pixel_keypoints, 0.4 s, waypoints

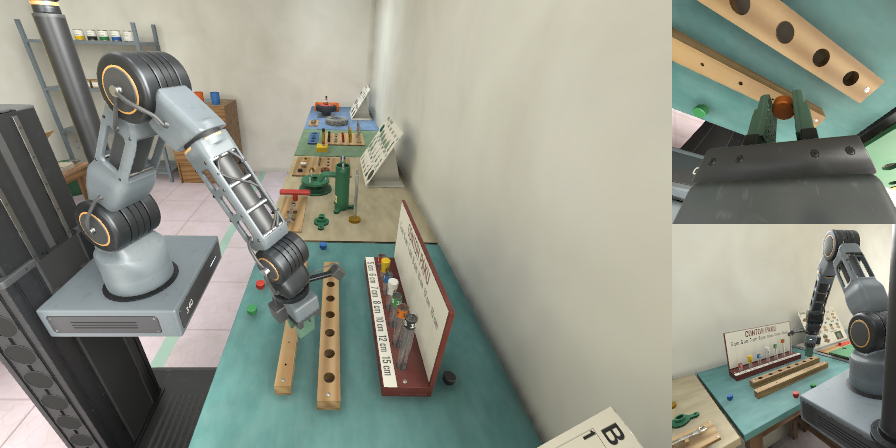R -73 209 661, 11 80 58, 65 39 -66, 23. Base. Camera 1388, 2 -87 -50

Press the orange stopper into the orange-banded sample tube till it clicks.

R521544473526608456528619471
